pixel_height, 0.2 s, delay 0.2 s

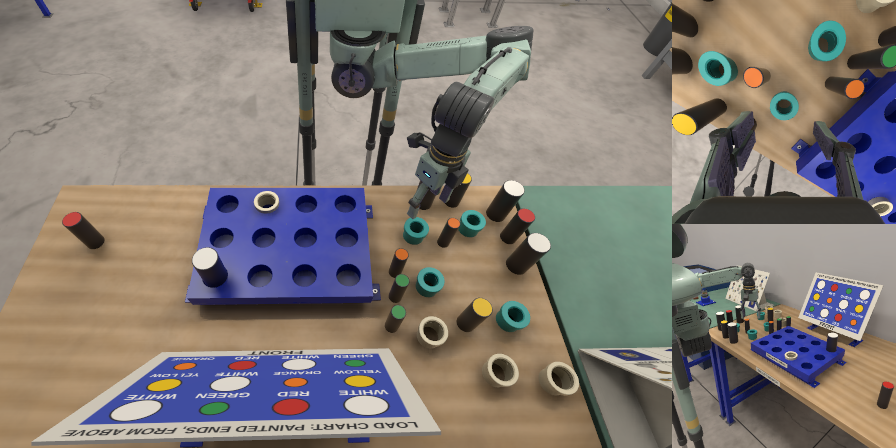R 215 625 465, 0 100 0, -78 0 -63, 75. Base. Camera 770, 3 84 54, 100 -3 0

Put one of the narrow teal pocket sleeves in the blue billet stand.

R422211107 B500500500
